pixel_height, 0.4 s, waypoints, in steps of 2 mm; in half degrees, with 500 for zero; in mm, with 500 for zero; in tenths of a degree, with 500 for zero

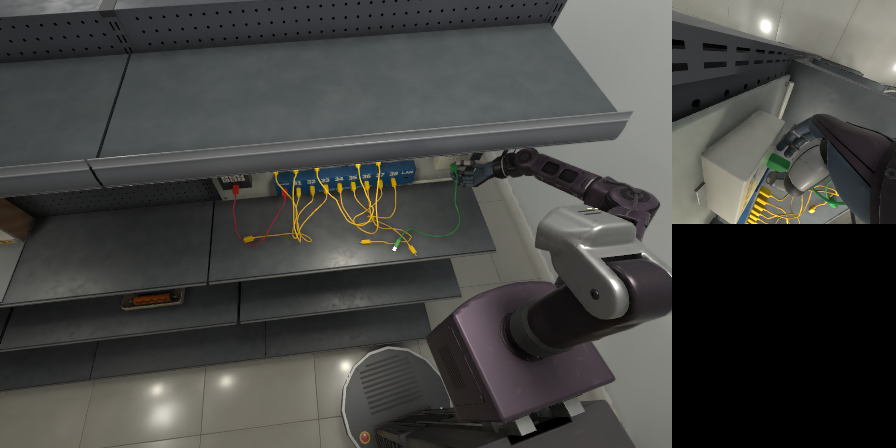R 372 821 678, -95 8 30, 10 99 6, 28, tips 12 19 104, 19 60 105, 3 60 105, -11 57 102, -24 60 92. Base. Camera 2001, -1 87 50, 100 1 0

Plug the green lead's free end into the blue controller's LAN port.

R457168591500500500502t499498500i499501500m501501500r501504501l501503499 B500500500
